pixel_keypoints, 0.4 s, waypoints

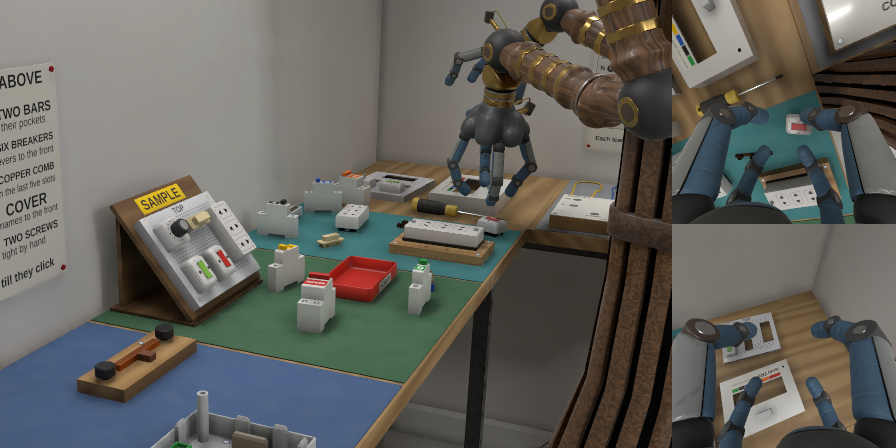R 319 -302 2127, -55 52 65, 82 46 34, 109, tips 0 -64 179, 64 0 179, 0 65 179, -64 0 179. L 305 -72 1835, -4 89 45, 100 4 1, 67, tips 0 44 179, 43 0 179, 0 -43 179, -43 0 179. Camera 526, 3 -96 -28

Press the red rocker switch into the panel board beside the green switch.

R670256500613283499657327500t500499500i501500501m500500501r499500501 L660387508678475496632473497t500500500i500500500m500500500r500500500
